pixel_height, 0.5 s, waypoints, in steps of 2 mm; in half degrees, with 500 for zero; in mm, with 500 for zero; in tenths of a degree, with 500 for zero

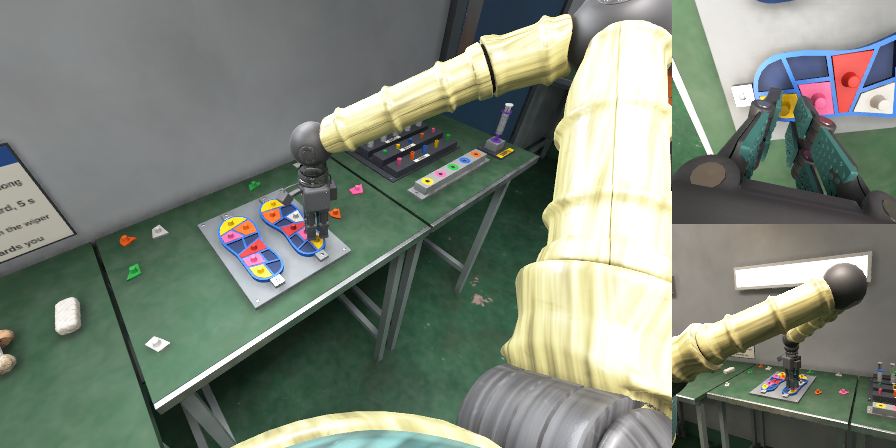R -48 559 575, 0 100 -1, -25 1 97, 16. Base. Camera 1481, 0 69 73, 100 0 0

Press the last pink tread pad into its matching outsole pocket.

R334200468500433500510 B500500500
